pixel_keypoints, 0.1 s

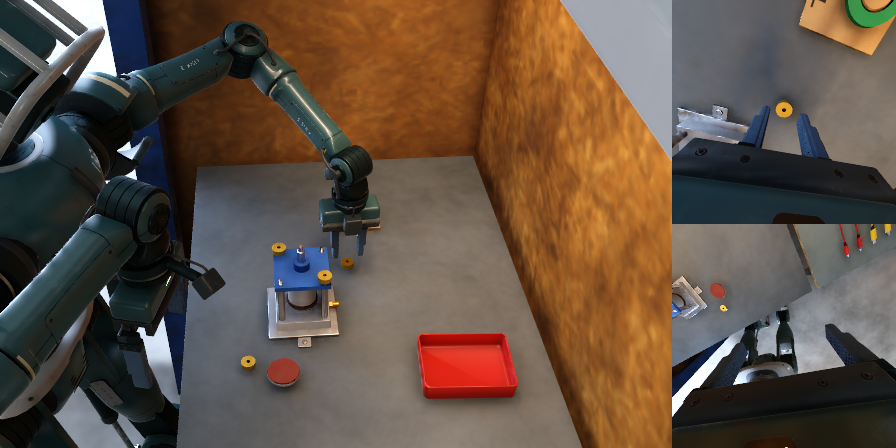R -216 142 957, -2 75 66, -17 65 -74, 110. L 23 51 1551, -2 75 66, 98 -10 15, 39. Base. Camera 1105, 2 -75 -66

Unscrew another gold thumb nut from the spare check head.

R310567500 L512441477524517471495508485 B500500500
